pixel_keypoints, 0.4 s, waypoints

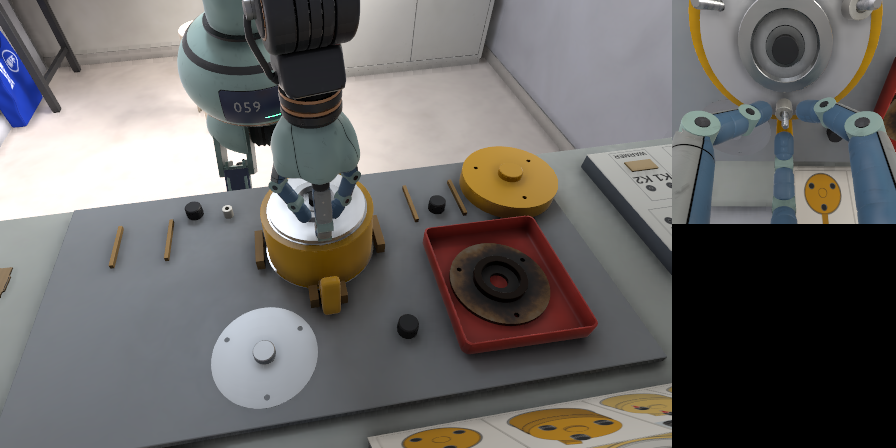R -20 -9 523, 3 68 74, 94 24 -26, 25, tips 0 -20 146, 18 10 146, -17 10 146. Base. Camera 518, -2 -67 -74

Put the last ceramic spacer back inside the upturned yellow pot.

R439302489434428492470441490t500500500i500500500m499500500 B500500500
